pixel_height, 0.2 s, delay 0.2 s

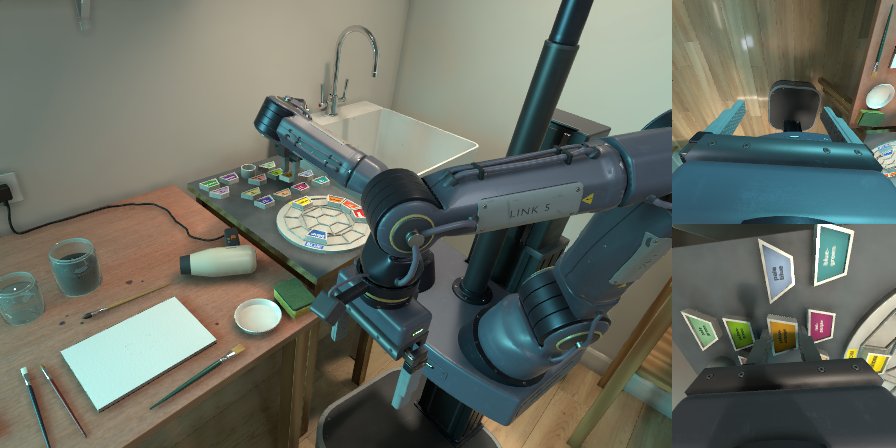R -84 681 1311, 0 100 0, 71 0 -70, 38. L 86 442 363, 0 100 0, -60 0 80, 110. Base. Camera 720, 6 55 83, 99 -10 0

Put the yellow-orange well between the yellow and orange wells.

R303172081500528500495 L368361279500500500500
